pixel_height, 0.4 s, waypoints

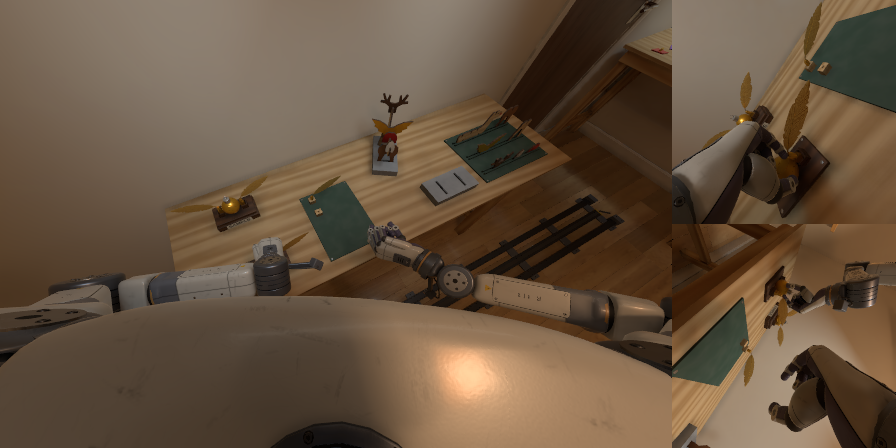R 125 553 285, -14 26 95, -99 2 -16, 22, tips 15 21 124, 15 73 126, 7 43 74, -10 40 66, -22 39 59. L -183 652 224, -21 98 -3, 24 3 -97, 15, tips 15 -26 124, 15 -68 125, 6 -43 74, -10 -40 66, -22 -39 59. Base. Head 3 62. Camera 718, 0 88 47, 100 0 0

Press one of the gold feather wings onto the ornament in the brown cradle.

R380226165500500500501t500500500i500500500m500500500l500500499 L275261056499500500501t500500500i500499500m500500500r500500500l500500500 B500500500 E499499
